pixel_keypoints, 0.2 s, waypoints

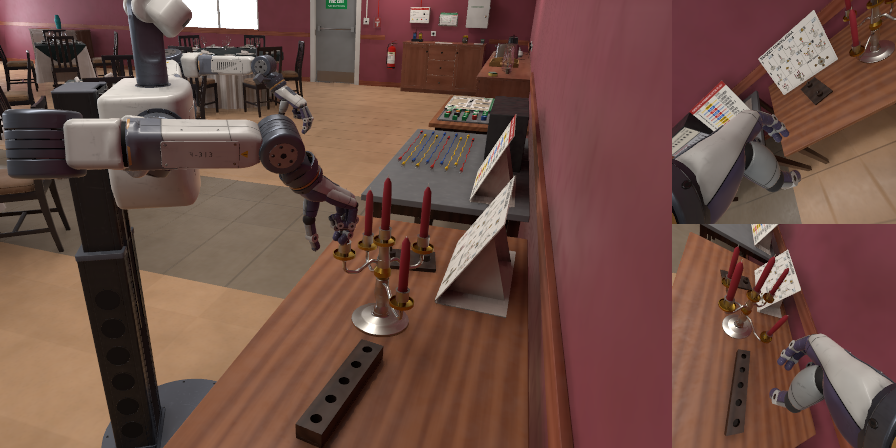R -15 28 924, -2 92 40, 80 -23 55, 37, tips 15 21 125, 24 73 125, 6 73 125, -10 40 66, -21 39 59. L -140 -319 1714, -2 92 40, -97 -11 21, 55, tips 15 -12 125, 24 -82 125, 6 -82 126, -10 -40 66, -21 -39 59. Base. Camera 769, 2 -92 -40

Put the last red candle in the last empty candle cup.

done
